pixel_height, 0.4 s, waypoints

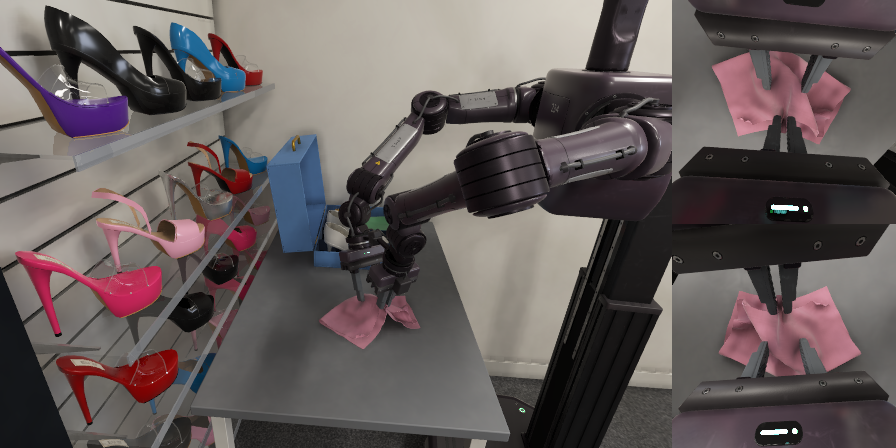R 98 567 815, 20 91 -36, -87 0 -49, 44. L 128 555 762, -12 97 23, 88 0 48, 8. Base. Camera 629, 1 42 91, 100 -2 0

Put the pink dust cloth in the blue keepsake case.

R373311019500500500500 L383301073500500500496 B500500500
